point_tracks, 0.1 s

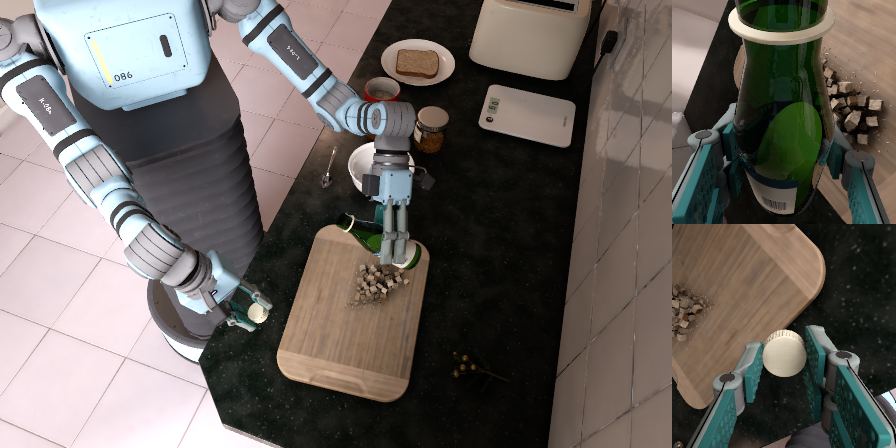R -140 144 888, 46 47 75, -77 63 8, 31. L 89 47 945, -5 98 17, -32 -18 93, 52. Camera 915, 0 -59 -81
0: (206.3, 281.1, 0.797)
1: (263.7, 298.8, 0.886)
2: (241.0, 317.4, 0.890)
10: (388.7, 182.6, 0.925)
11: (376.4, 244.7, 0.979)
12: (392.9, 253.5, 0.912)

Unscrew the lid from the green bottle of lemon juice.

0: (209.0, 292.7, 0.830)
1: (254.2, 314.7, 0.925)
2: (232.5, 328.0, 0.925)
10: (410.6, 166.8, 0.950)
11: (395.6, 226.5, 1.006)
12: (406.0, 235.0, 0.947)
